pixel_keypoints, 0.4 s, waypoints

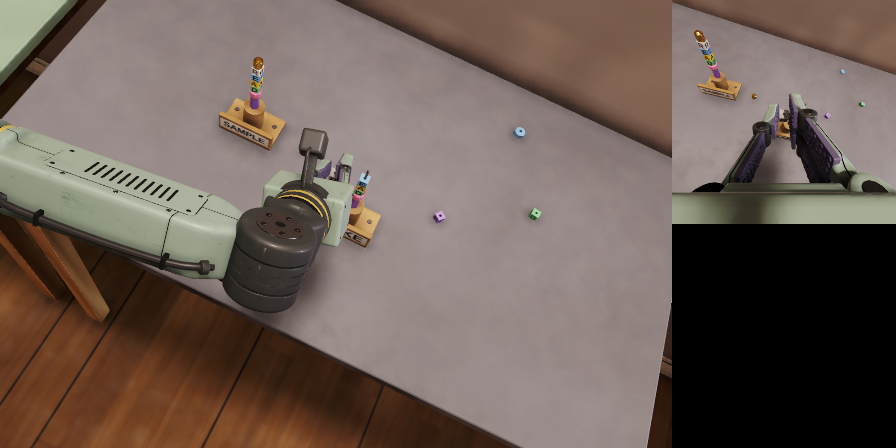R -4 -63 736, 22 -38 90, 97 21 -15, 13. Camera 818, 17 -41 -89

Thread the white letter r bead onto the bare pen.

R504444519522400516543409515
